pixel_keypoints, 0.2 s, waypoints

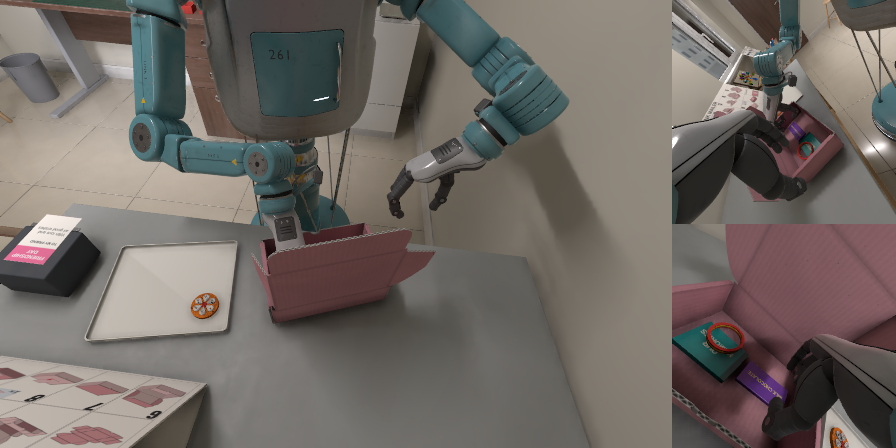R -80 93 622, -4 64 77, 25 75 -61, 30, tips 16 16 107, 16 78 108, 6 43 74. L 144 -32 550, -5 68 73, 98 -9 16, 52, tips 16 -14 124, 21 -81 126, 4 -80 125. Base. Camera 1333, 5 -63 -77

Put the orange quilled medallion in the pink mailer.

R438487456443530467447566459t500500500i500500500m500500500 L598385500599469501558474499t500500500i500500500m500499500
